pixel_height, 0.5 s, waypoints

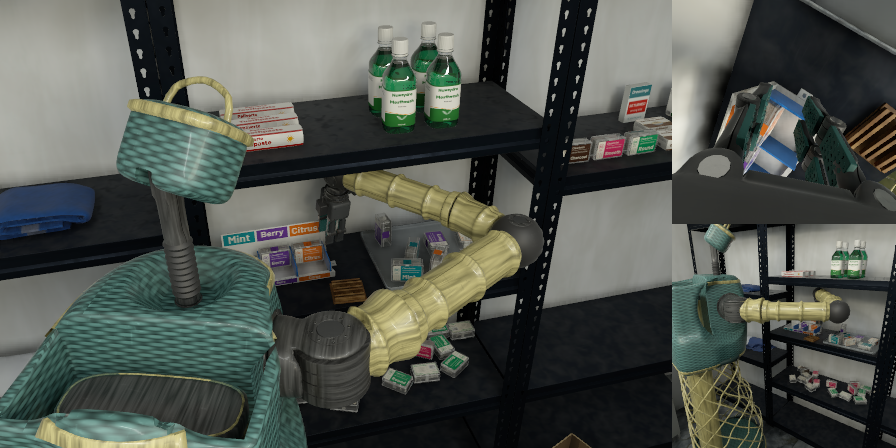R -40 935 1499, -12 95 29, 40 32 -86, 38. Base. Camera 1046, -1 52 85, 100 3 0

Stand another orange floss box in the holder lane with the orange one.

R379225113512456488521 B500500500
